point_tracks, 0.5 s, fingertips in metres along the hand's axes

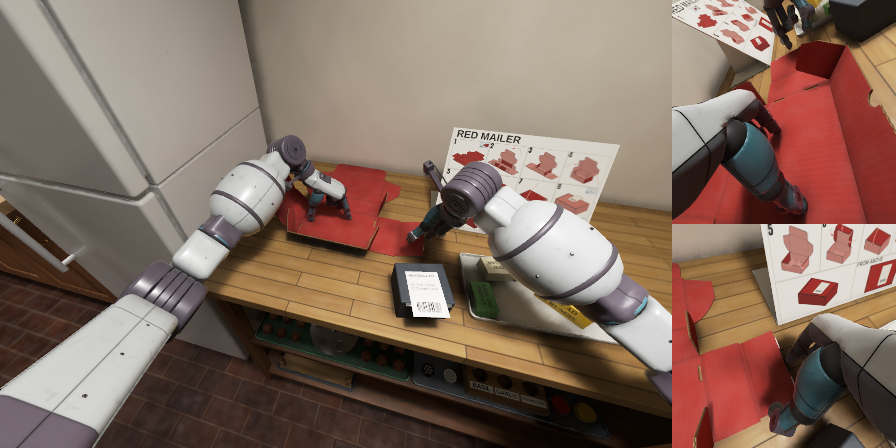R 239 34 727, -46 57 68, 79 -9 61, 45, tips 20 15 149, 20 106 154, 9 54 93. L -18 -26 848, 0 71 71, -100 4 -4, 71, tips 22 5 154, 20 -118 156, 9 -56 79. Base. Head -2 44. Camera 594, 0 -72 -70
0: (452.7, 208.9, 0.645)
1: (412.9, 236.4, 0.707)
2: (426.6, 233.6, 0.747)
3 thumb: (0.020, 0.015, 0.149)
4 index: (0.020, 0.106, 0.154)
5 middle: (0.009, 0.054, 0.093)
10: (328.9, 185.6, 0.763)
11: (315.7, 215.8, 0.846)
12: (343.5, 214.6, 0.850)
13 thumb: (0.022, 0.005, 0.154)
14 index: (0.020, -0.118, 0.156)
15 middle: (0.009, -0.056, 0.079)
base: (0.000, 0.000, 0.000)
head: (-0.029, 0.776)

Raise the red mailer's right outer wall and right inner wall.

0: (457.2, 228.5, 0.656)
1: (412.9, 251.0, 0.701)
2: (421.6, 244.4, 0.756)
3 thumb: (0.022, 0.009, 0.153)
4 index: (0.021, 0.107, 0.156)
10: (328.8, 191.1, 0.779)
11: (318.1, 220.4, 0.861)
12: (341.0, 219.5, 0.864)
13 thumb: (0.022, -0.010, 0.156)
14 index: (0.022, -0.108, 0.158)
